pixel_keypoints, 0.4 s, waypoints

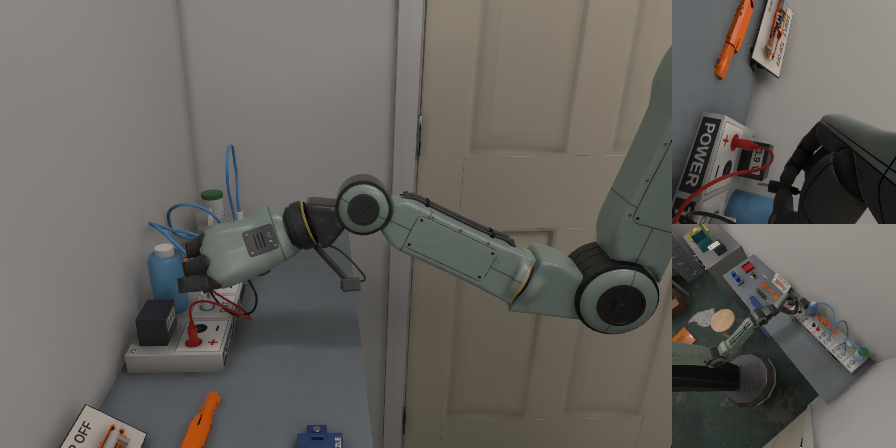R -195 77 774, -68 27 69, -66 19 -73, 0, tips 22 41 129, 25 66 130, 8 54 76, -14 52 67. Base. Camera 467, 0 -93 -37

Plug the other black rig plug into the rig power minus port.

R401578505360595504348601504t502510495i502491495m500499500r500500499 B500500500
